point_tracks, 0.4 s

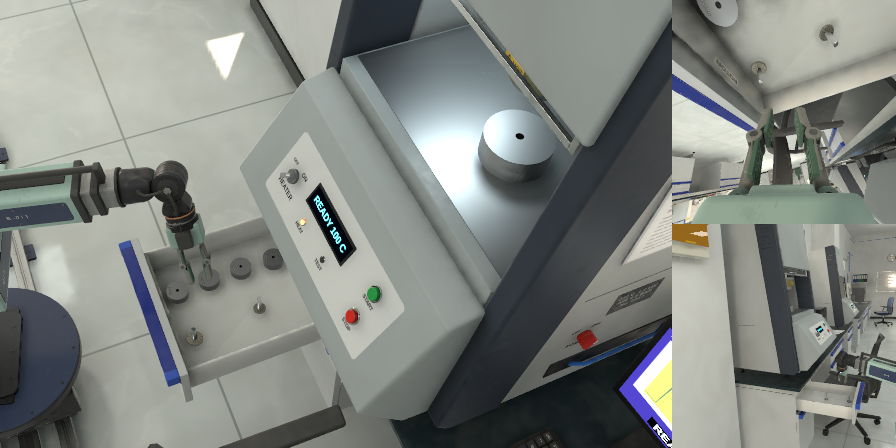R -298 110 1776, 18 86 47, 98 -21 0, 28. Base. Camera 1712, 6 -58 -81
0: (183.2, 225.9, 1.719)
1: (187.5, 275.6, 1.776)
2: (208.8, 271.1, 1.776)
base: (0.000, 0.000, 0.000)

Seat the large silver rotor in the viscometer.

0: (181.6, 244.3, 1.729)
1: (176.6, 296.0, 1.771)
2: (198.7, 293.6, 1.777)
